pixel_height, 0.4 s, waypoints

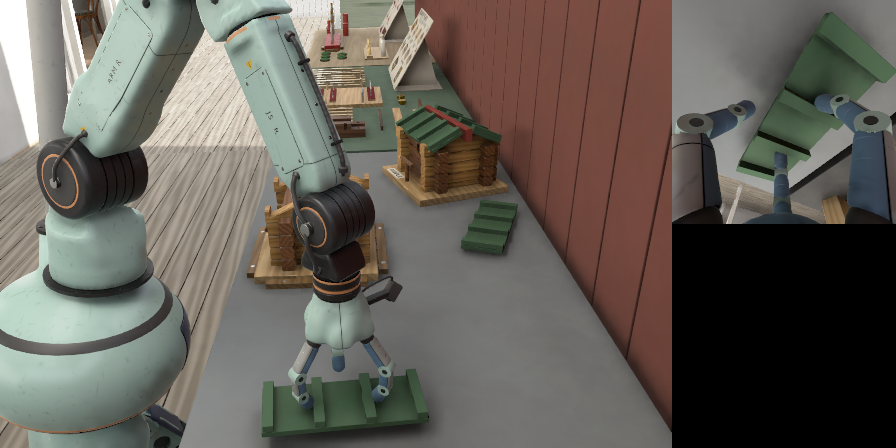R -18 557 655, 0 100 0, 9 0 -100, 81, tips 0 -45 146, 45 21 146, -46 21 146. Base. Camera 604, -2 43 90, 100 5 0

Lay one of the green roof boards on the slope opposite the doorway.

R339276129505449516486t500500500i486497499m514497498 B500500500
